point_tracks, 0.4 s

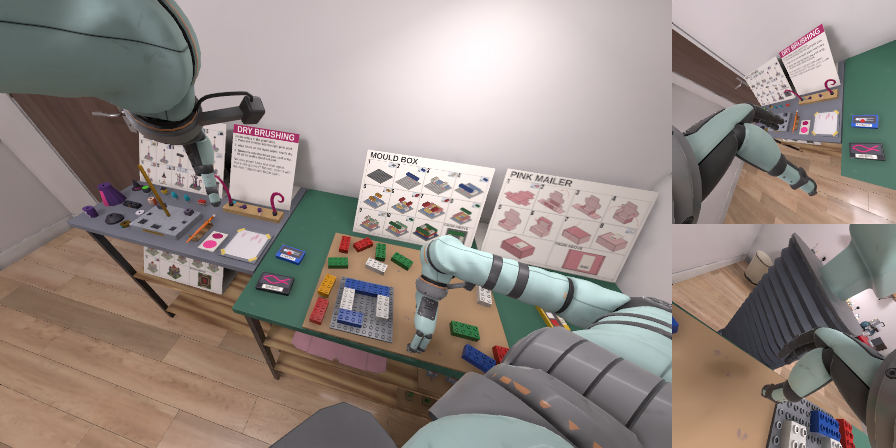R 187 260 521, -7 75 66, -41 59 -70, 43, tips 12 11 104, 18 67 105, 3 67 105. L -197 -64 348, -5 74 67, 52 60 -61, 81, tips 13 10 103, 18 -89 104, 3 -90 105. Base. Camera 595, 5 -74 -67
0: (434.1, 309.5, 0.441)
1: (417.5, 322.5, 0.543)
2: (413.3, 348.0, 0.498)
3: (0.012, 0.011, 0.104)
4: (0.018, 0.067, 0.105)
5: (0.003, 0.067, 0.105)
10: (175.3, 95.4, 0.267)
11: (214.1, 199.2, 0.317)
12: (203.1, 167.7, 0.379)
13: (0.013, 0.010, 0.103)
14: (0.018, -0.089, 0.104)
15: (0.003, -0.090, 0.105)
base: (0.000, 0.000, 0.000)

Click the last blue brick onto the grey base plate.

0: (487.5, 320.1, 0.431)
1: (462.6, 332.2, 0.531)
2: (458.2, 357.1, 0.490)
3: (0.013, 0.011, 0.104)
4: (0.018, 0.066, 0.105)
10: (175.4, 95.4, 0.267)
11: (214.1, 199.2, 0.317)
12: (203.1, 167.6, 0.379)
